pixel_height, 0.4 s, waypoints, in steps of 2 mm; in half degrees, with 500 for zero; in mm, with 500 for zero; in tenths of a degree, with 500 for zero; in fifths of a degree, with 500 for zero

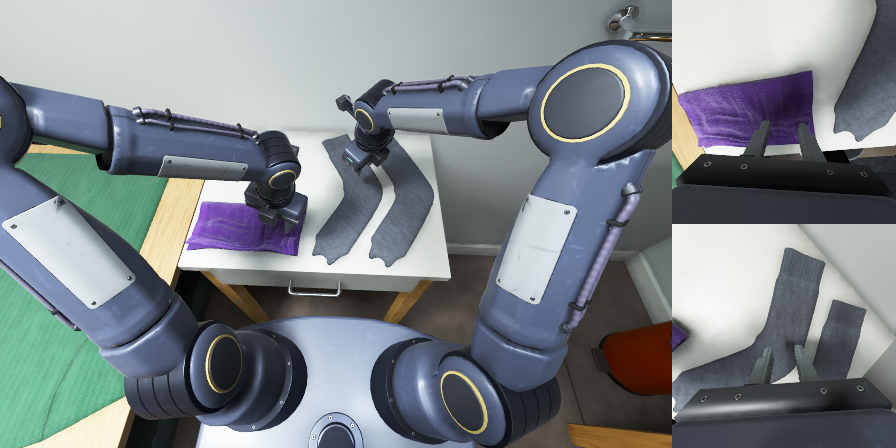R 64 565 485, -4 97 26, 71 -15 69, 30. L -128 578 334, -15 99 7, 93 16 -34, 40. Base. Head 3 60. Camera 1445, 0 87 50, 100 0 0

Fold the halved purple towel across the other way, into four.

R386143435496529511500 L296225421496470496500 B500500500 E505499
